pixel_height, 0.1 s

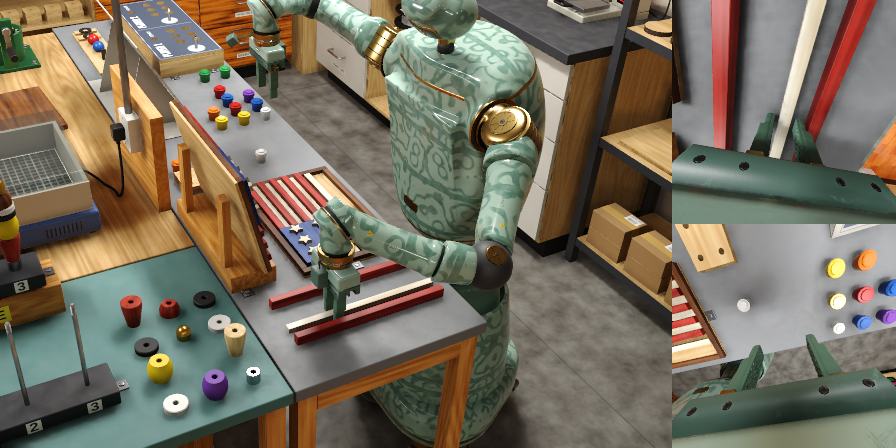R -141 941 1936, 0 100 0, -47 0 89, 60. L 31 1085 1261, 0 100 -1, 48 -1 -88, 27. Base. Camera 1101, 2 57 82, 100 -3 0

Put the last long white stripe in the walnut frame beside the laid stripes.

R266087159 L333309016500500500473 B500500500
